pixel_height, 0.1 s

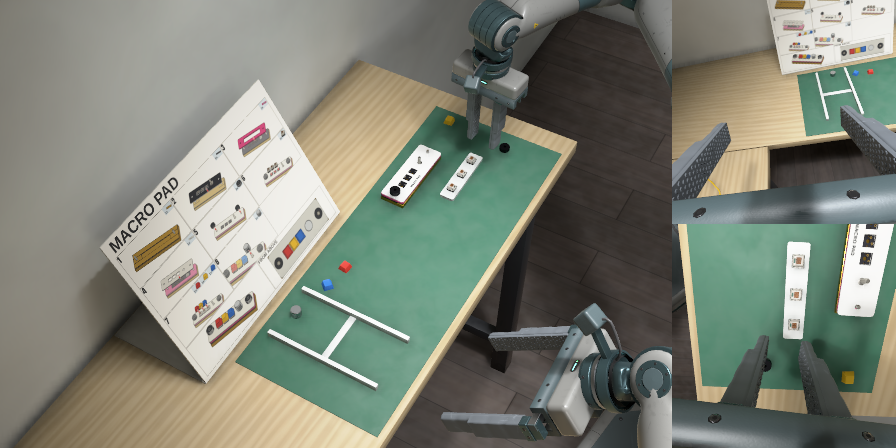R 219 1355 1345, -1 100 0, -79 0 61, 36. L 131 1102 667, -72 58 37, 50 7 86, 128. Base. Camera 1423, -3 76 64, 100 4 0

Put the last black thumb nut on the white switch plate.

R500131058501449499500 L477380320500500500500 B500500500
